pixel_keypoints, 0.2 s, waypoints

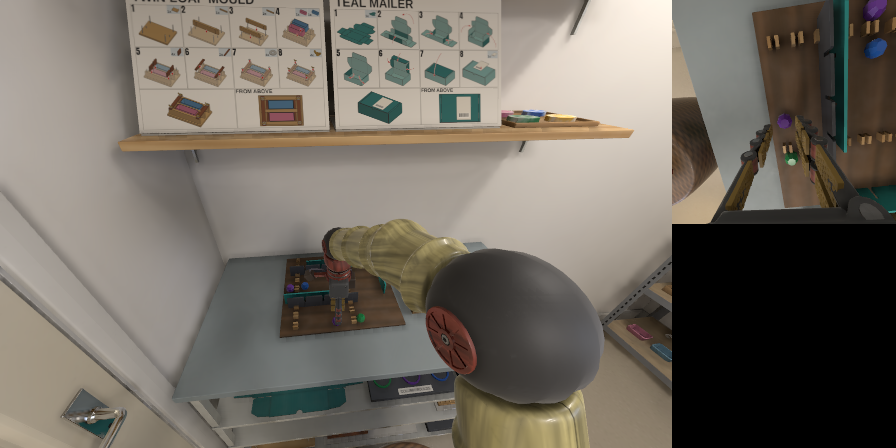R 6 280 735, 0 83 55, -2 -55 83, 37. Base. Camera 706, 0 -83 -56

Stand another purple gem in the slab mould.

R500599524 B501500500
